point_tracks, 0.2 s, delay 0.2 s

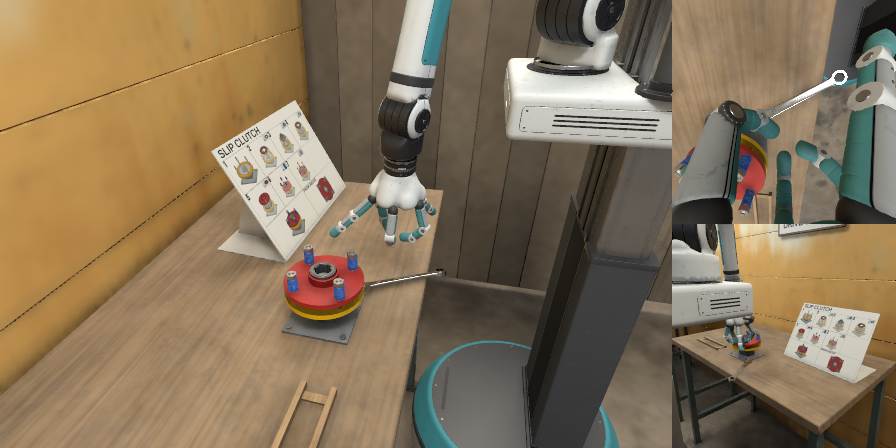R 115 25 864, 0 83 56, 36 52 -77, 27, tips 0 -22 133, 111 -36 131, 13 17 132, -13 18 133, -113 -37 129. Base. Camera 591, -4 -86 -51
0: (396.9, 183.0, 0.796)
1: (386.7, 229.1, 0.882)
2: (397.7, 242.0, 0.846)
3: (0.000, -0.022, 0.133)
4: (0.111, -0.036, 0.131)
5: (0.013, 0.017, 0.132)
6: (-0.013, 0.018, 0.133)
7: (-0.113, -0.037, 0.129)
base: (0.000, 0.000, 0.000)

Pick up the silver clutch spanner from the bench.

0: (399.6, 175.2, 0.805)
1: (392.0, 225.5, 0.882)
2: (402.2, 236.6, 0.842)
4: (0.113, -0.037, 0.130)
5: (0.013, 0.018, 0.132)
6: (-0.013, 0.017, 0.133)
7: (-0.112, -0.037, 0.129)
